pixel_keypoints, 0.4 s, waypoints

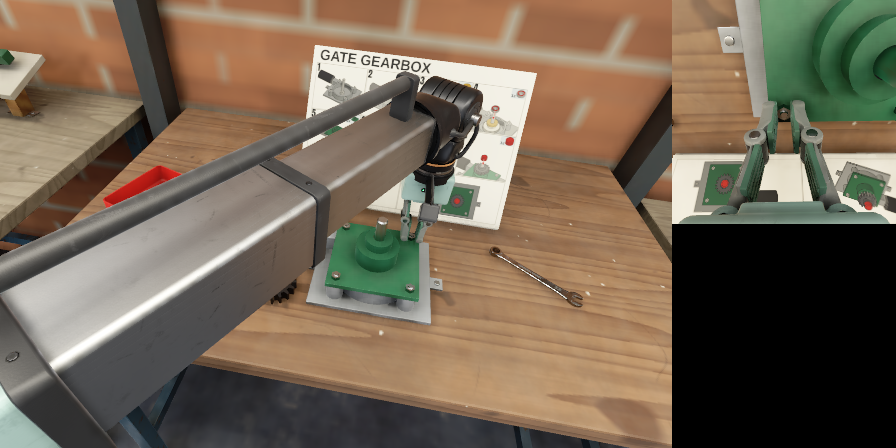R 134 13 661, -6 73 68, -99 -14 6, 12. Base. Camera 512, 6 -73 -68

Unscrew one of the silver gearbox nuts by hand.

R591426500578506510572514490 B500500500
